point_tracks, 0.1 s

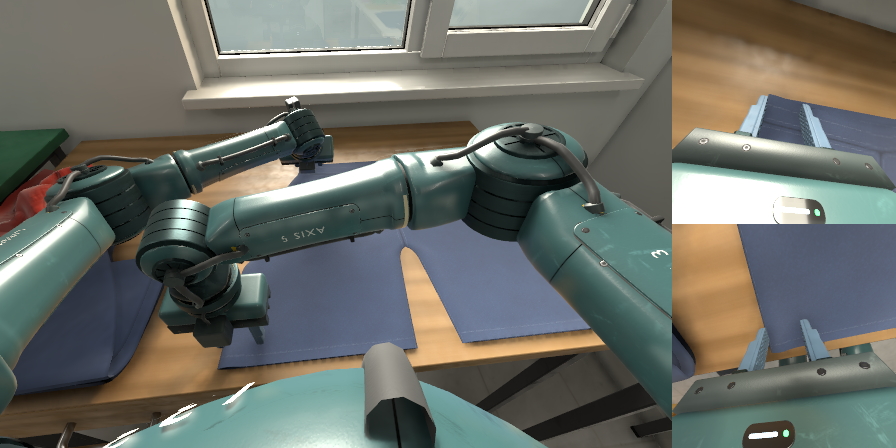R -138 160 415, 1 69 73, 100 -7 6, 45. L -67 -152 708, -5 2 100, 100 -6 5, 45. Base. Head 9 46. Camera 1192, 0 -70 -72
0: (212.2, 291.7, 0.328)
1: (215.4, 337.4, 0.413)
2: (261.5, 333.0, 0.417)
10: (304.7, 146.3, 0.588)
11: (320.8, 159.8, 0.709)
12: (294.0, 161.2, 0.706)
base: (0.000, 0.000, 0.000)
head: (0.151, 0.800)

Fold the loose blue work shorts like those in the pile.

0: (213.0, 293.1, 0.330)
1: (216.0, 338.2, 0.415)
2: (261.9, 333.8, 0.419)
10: (304.9, 146.6, 0.591)
11: (320.8, 160.0, 0.712)
12: (294.2, 161.4, 0.709)
head: (0.149, 0.800)
